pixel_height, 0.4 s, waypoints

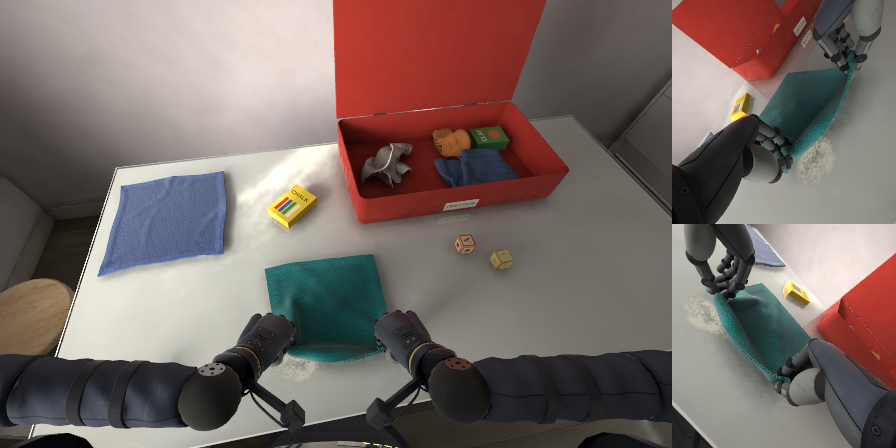R 94 629 172, -1 100 8, -42 -8 90, 0, tips 15 41 124, 22 51 126, 3 47 125, -13 47 122, -27 49 109. L -99 630 168, 0 100 8, -39 7 -92, 0, tips 16 -44 122, 22 -60 126, 4 -53 123, -13 -52 122, -28 -54 109. Base. Head 0 54. Camera 666, 0 81 59, 100 0 0

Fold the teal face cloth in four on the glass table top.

R385334064496501498500t502523490i497483493m501494496r500500500l500500500 L281339058495497501500t502484493i499514495m500501499r500500500l500499500 B500500500 E499500
